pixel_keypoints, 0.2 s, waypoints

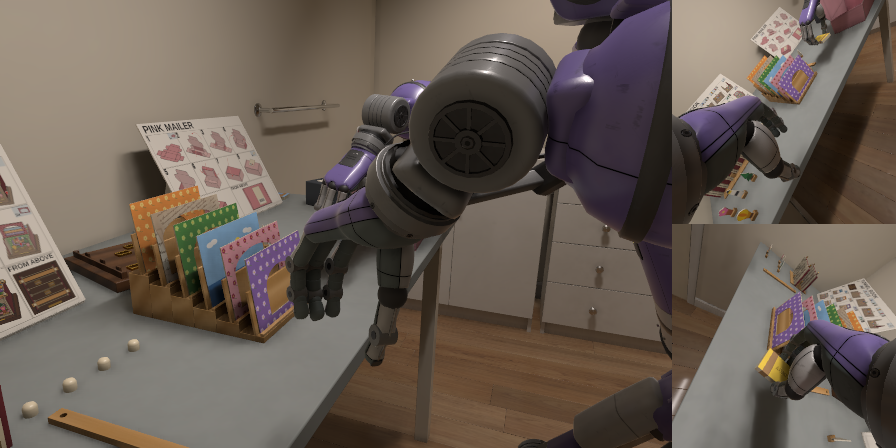R 18 2 879, -8 94 33, -66 20 -72, 35, tips 15 21 124, 21 72 125, 4 71 126, -12 65 121. L 12 86 414, -14 94 32, 53 34 -78, 58, tips 15 -11 125, 21 -83 125, 4 -83 125, -12 -84 122. Base. Camera 1146, 0 -96 -27

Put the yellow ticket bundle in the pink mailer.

R554384628550467615542473627t501513497i500491498m500495499r500499500 L535449501537683505490619497t500500500i500501500m500500500r500499500 B500500500
